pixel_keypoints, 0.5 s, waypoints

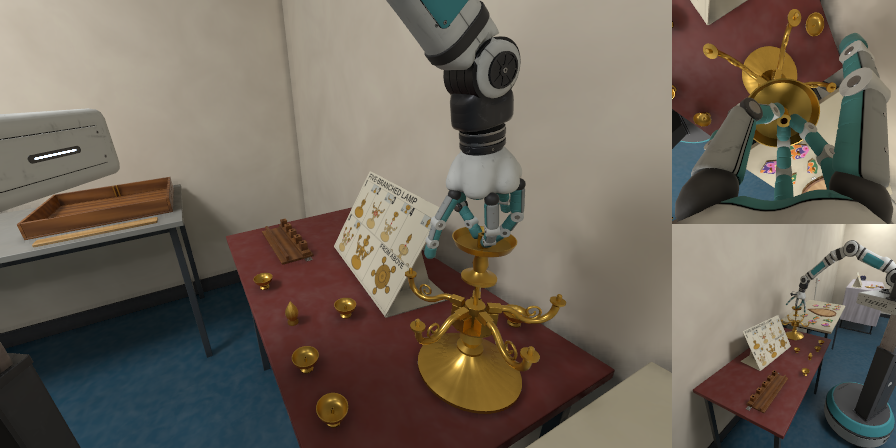R 244 17 529, 24 84 48, 46 34 -82, 11, tips 0 -13 146, 91 -30 145, 8 11 146, -8 11 146, -89 -29 145. Base. Camera 544, -7 -92 -40

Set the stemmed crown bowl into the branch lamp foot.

R640461542638549528648557546t499525483i500500500m487481484r517483484l500500500 B500500500
